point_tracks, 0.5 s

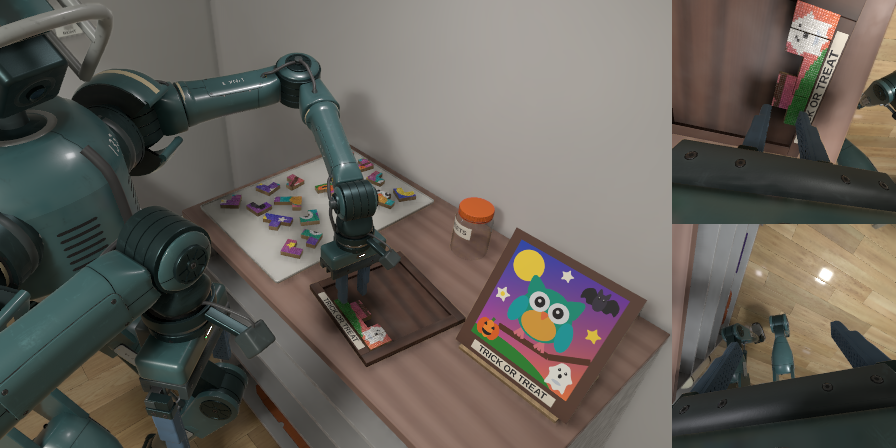R -148 186 585, -1 79 61, -20 60 -77, 110. L 31 127 997, 0 80 60, -86 31 -41, 32. Base. Camera 756, 1 -79 -61
0: (181.6, 317.6, 0.511)
1: (221.9, 345.8, 0.635)
2: (174.6, 446.4, 0.534)
10: (352.8, 241.0, 0.925)
11: (339.5, 295.7, 0.987)
12: (362.9, 285.8, 1.008)
base: (0.000, 0.000, 0.000)

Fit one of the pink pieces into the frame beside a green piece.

0: (181.7, 317.3, 0.511)
1: (221.9, 345.6, 0.635)
2: (174.7, 446.1, 0.535)
10: (350.4, 201.4, 1.002)
11: (345.4, 258.6, 1.053)
12: (361.6, 245.9, 1.084)
